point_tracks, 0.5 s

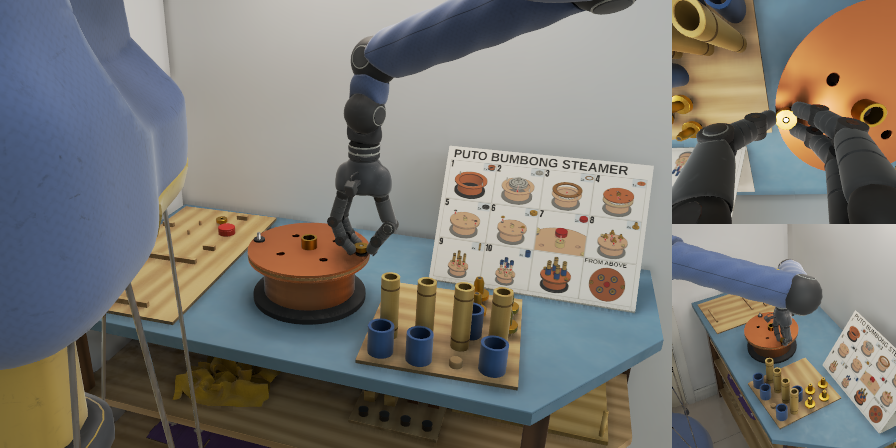R 53 38 1307, 0 92 39, -91 -16 38, 17, tips 0 -21 176, 15 19 178, -15 18 178. Base. Camera 696, 0 -92 -40
0: (362.6, 185.5, 1.260)
1: (370.3, 243.9, 1.300)
2: (353.2, 240.8, 1.315)
3: (0.000, -0.021, 0.176)
4: (0.015, 0.019, 0.178)
5: (-0.015, 0.018, 0.178)
base: (0.000, 0.000, 0.000)

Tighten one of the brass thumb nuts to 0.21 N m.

0: (362.2, 185.4, 1.259)
1: (365.6, 243.5, 1.301)
2: (357.3, 240.9, 1.312)
3: (0.000, -0.013, 0.173)
4: (0.015, 0.013, 0.176)
5: (-0.015, 0.014, 0.176)
